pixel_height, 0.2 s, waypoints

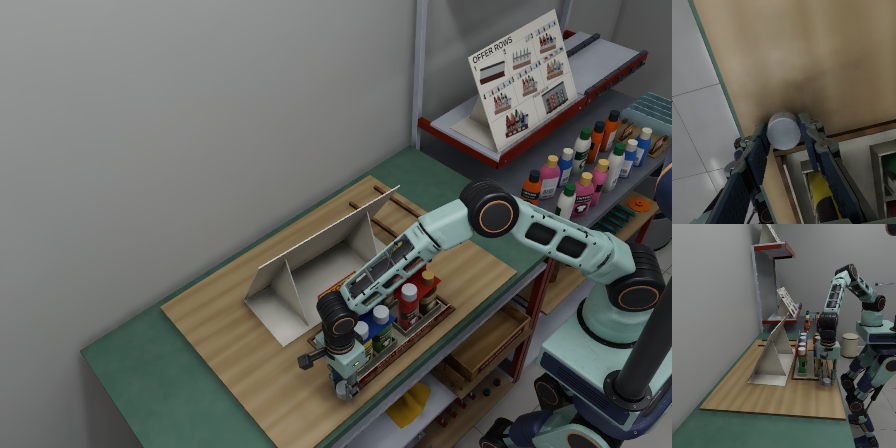R -51 1202 691, 0 100 0, -66 0 75, 36. Base. Camera 1239, -4 70 71, 100 6 0

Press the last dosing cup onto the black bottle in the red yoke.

R344384048500501500491 B500500500
